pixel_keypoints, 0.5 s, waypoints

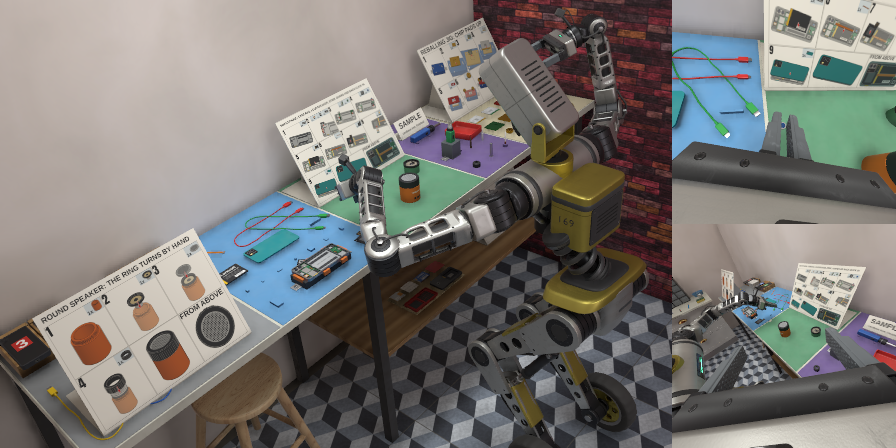R 582 -489 2057, -87 47 11, -17 -51 84, 110. L 30 -95 2090, -30 15 94, 88 -35 34, 9. Base. Camera 1125, -13 -84 -53

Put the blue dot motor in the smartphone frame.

R728226500701266500683246500 L515479442499491441493495441 B500500500
